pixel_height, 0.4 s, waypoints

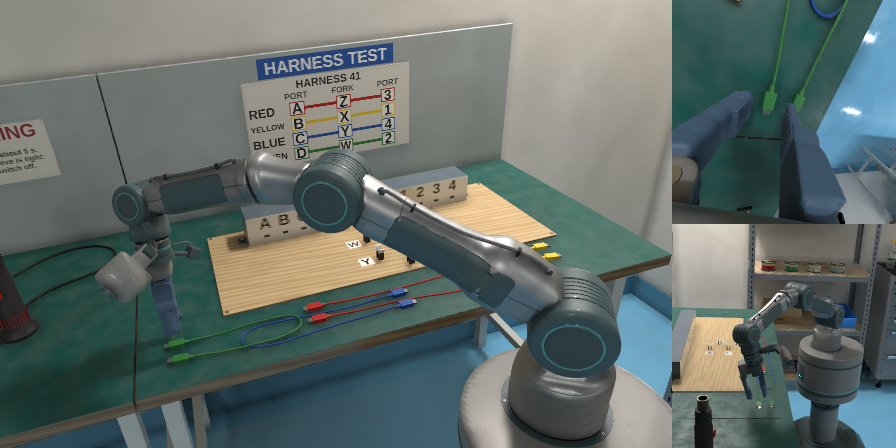R -357 622 783, 8 96 -25, 30 -26 -92, 40. Base. Camera 679, -3 47 88, 100 7 0

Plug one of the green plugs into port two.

R179344011500499499483 B500500500
